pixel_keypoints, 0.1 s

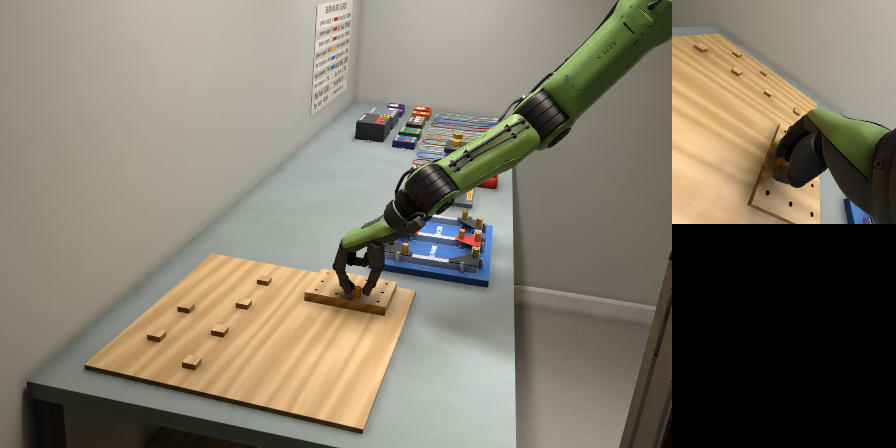R 39 110 1229, -7 93 36, -94 -18 28, 16, tips 15 32 125, 24 62 126, 6 62 126, -10 40 66. Base. Camera 592, 7 -93 -36

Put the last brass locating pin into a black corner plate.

R526498499532595499510588500t500500500m500500500r500500500 B500500500
